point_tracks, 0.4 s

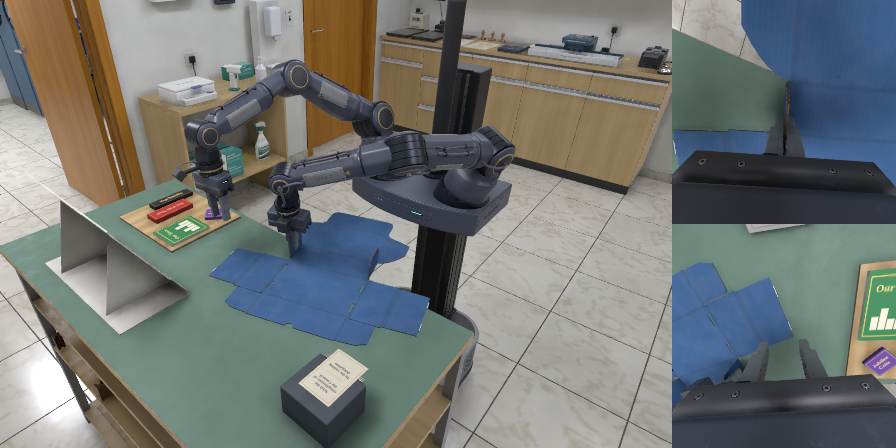R -315 -28 1232, 9 88 46, -76 -24 60, 40. L -122 58 1285, 5 77 63, 92 20 -33, 2. Base. Camera 770, 0 -85 -53
0: (210.4, 171.8, 1.176)
1: (226.6, 215.3, 1.214)
2: (213.3, 210.3, 1.250)
10: (287.4, 210.0, 1.210)
11: (295.8, 244.1, 1.282)
12: (288.9, 242.4, 1.289)
base: (0.000, 0.000, 0.000)

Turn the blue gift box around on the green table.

10: (297.9, 206.8, 1.228)
11: (306.4, 241.5, 1.296)
12: (301.1, 239.1, 1.307)
